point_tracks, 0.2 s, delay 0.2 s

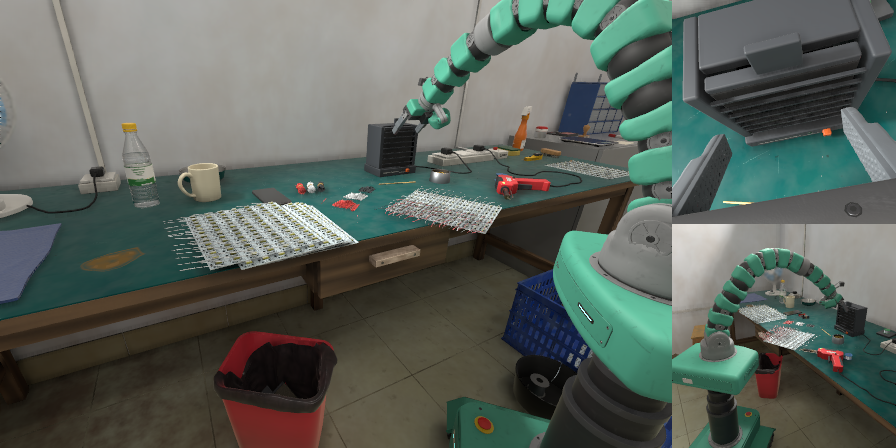R 249 -330 1123, -32 42 85, 89 -17 42, 90. Camera 1067, 2 -92 -40
0: (425.6, 103.1, 1.021)
1: (393.6, 129.2, 1.100)
2: (418.7, 127.9, 1.146)

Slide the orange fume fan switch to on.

0: (416.8, 128.5, 1.059)
1: (388.2, 155.4, 1.131)
2: (412.7, 153.1, 1.178)
